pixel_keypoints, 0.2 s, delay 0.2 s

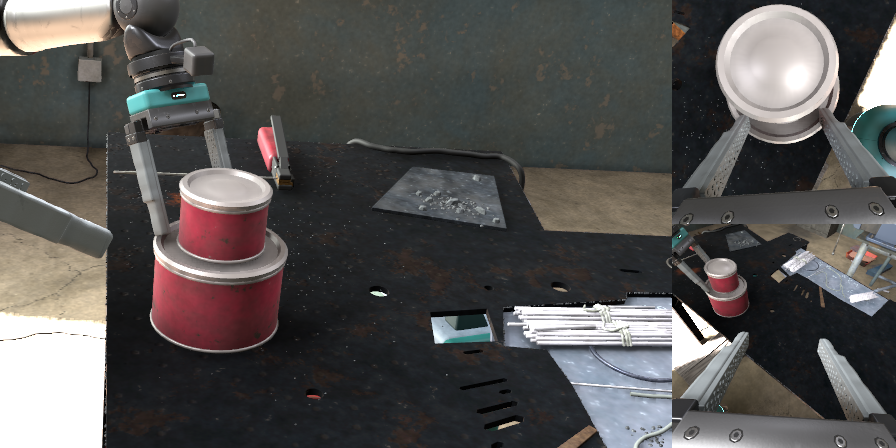R -176 -8 587, 50 31 81, 73 36 -59, 80. L -151 -9 1042, 22 97 6, -72 20 -66, 80. Camera 551, 13 -90 -42

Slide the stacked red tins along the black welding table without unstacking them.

R094365501 L344324523332498522406468526
